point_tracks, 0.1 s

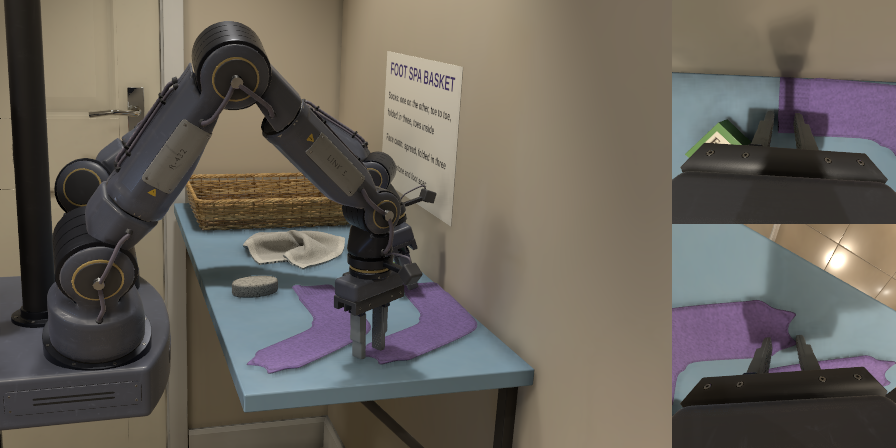R 51 191 1317, 0 96 29, -70 20 -68, 34. L 141 108 1630, 30 91 28, 21 22 -95, 28. Base. Camera 538, 4 -97 -26
0: (369.0, 272.6, 1.282)
1: (379.4, 339.6, 1.335)
2: (355.9, 350.0, 1.298)
10: (390.2, 222.5, 1.596)
11: (411.5, 282.5, 1.607)
12: (404.1, 275.5, 1.653)
base: (0.000, 0.000, 0.000)

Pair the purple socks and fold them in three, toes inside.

0: (370.3, 273.2, 1.285)
1: (378.4, 340.9, 1.335)
2: (359.3, 349.4, 1.304)
10: (391.6, 223.7, 1.593)
11: (411.0, 283.0, 1.611)
12: (405.8, 277.8, 1.643)
